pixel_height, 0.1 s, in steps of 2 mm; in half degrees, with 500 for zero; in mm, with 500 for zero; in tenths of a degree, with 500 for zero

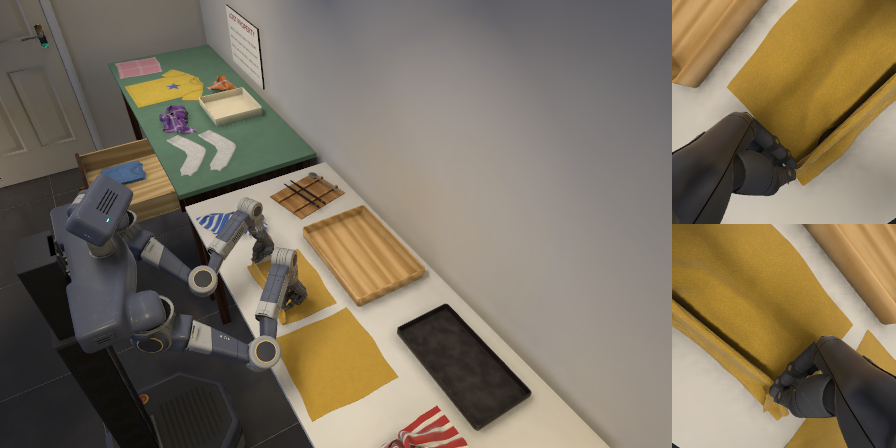R -174 1312 1064, -40 86 -31, 67 51 53, 0, tips 13 44 124, 22 45 124, 5 52 127, -10 43 56, -22 42 51. L -301 1309 1284, -47 86 -19, -80 -51 -33, 0, tips 14 -41 125, 21 -51 126, 3 -47 126, -13 -47 122, -27 -49 109. Base. Camera 2159, 0 66 75, 100 0 0

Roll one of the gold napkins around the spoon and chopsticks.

R286304421498500502500t507535481i496486492m499480488r500500500l501500500 L257258422499500502500t506464480i498521490m502511494r500500500l499500500 B500500500
